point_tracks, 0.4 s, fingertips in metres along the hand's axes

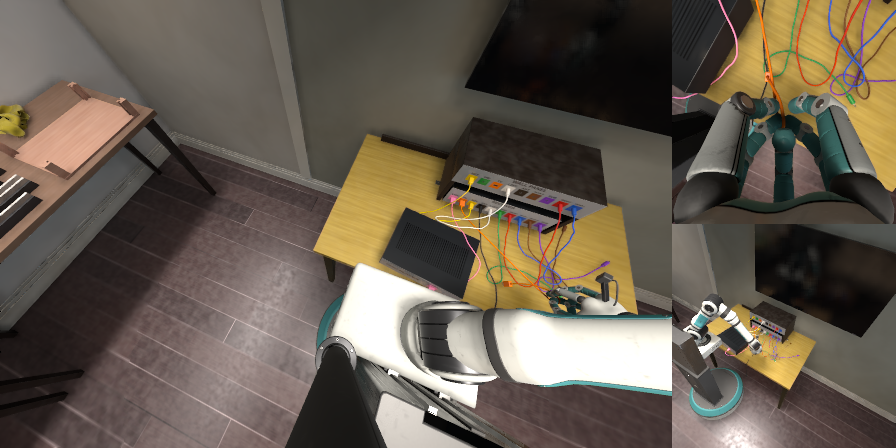R 652 226 661, -5 -2 100, 66 75 5, 16, tips 0 -22 147, 21 -7 147, 4 3 141, 12 -17 93, -4 -5 142. Base. Camera 1638, 0 -42 -91
0: (607.2, 317.5, 0.541)
1: (552.1, 295.1, 0.660)
2: (559.7, 304.1, 0.662)
3 thumb: (0.000, -0.022, 0.147)
4 index: (0.021, -0.007, 0.147)
5 middle: (0.004, 0.003, 0.141)
6 ring: (0.012, -0.017, 0.093)
7 little: (-0.004, -0.005, 0.142)
base: (0.000, 0.000, 0.000)

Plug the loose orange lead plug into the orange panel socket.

0: (604.7, 321.2, 0.538)
1: (549.7, 298.3, 0.657)
2: (557.2, 306.9, 0.659)
4 index: (0.021, -0.006, 0.147)
5 middle: (-0.003, -0.003, 0.136)
6 ring: (0.012, -0.017, 0.094)
7 little: (0.002, 0.001, 0.136)
